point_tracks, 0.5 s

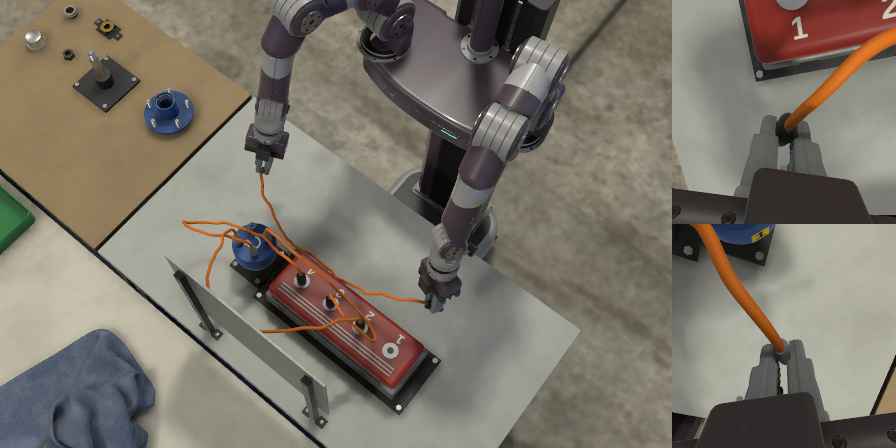R -178 -141 1875, -16 56 82, -97 -25 -2, 11. L 223 181 1735, -4 66 75, -47 -68 57, 15. Base. Camera 1852, -1 -41 -91
0: (266.8, 134.0, 1.777)
1: (268.7, 167.3, 1.875)
2: (256.4, 164.2, 1.874)
10: (440.6, 270.2, 1.644)
11: (428.8, 296.8, 1.744)
12: (437.0, 308.0, 1.725)
base: (0.000, 0.000, 0.000)

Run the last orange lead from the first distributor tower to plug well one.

0: (271.9, 159.9, 1.768)
1: (262.4, 203.5, 1.830)
2: (255.3, 199.7, 1.833)
10: (430.7, 289.9, 1.645)
11: (403.3, 323.1, 1.716)
12: (409.7, 329.1, 1.709)
